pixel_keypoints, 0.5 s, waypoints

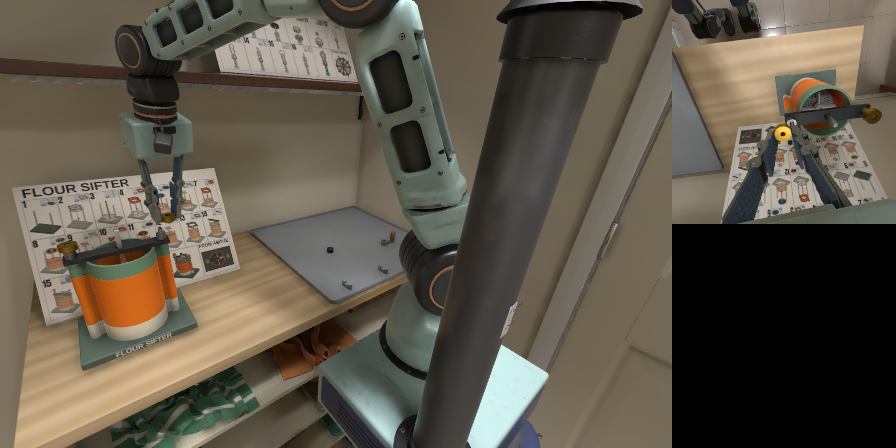R -338 -30 622, -20 83 52, -68 27 -68, 25. Base. Camera 499, 6 -91 -40

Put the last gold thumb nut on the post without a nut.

R315389483326474471315478497 B500500500
